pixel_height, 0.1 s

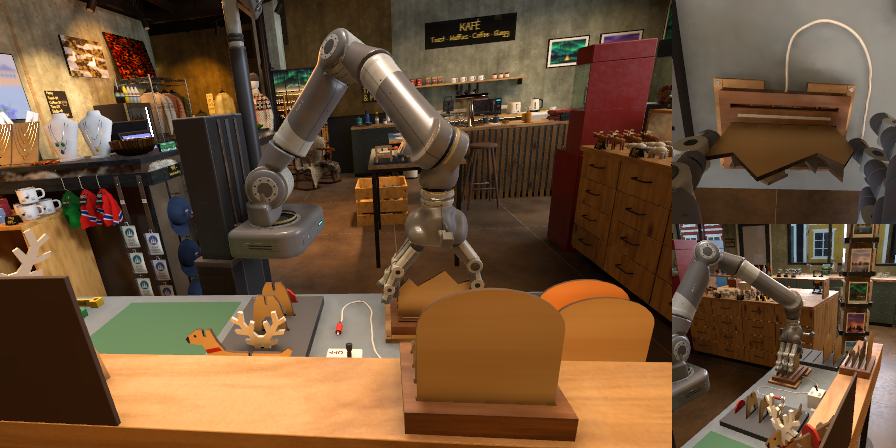R 167 365 635, -3 100 -1, -99 -3 12, 133, tips 0 -78 177, 30 95 176, 0 78 179, -30 103 173. Base. Camera 454, -3 32 95, 100 8 0

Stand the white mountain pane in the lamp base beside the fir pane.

R433287090500500500485t500516503i500500500m500472503r500503498 B500500500
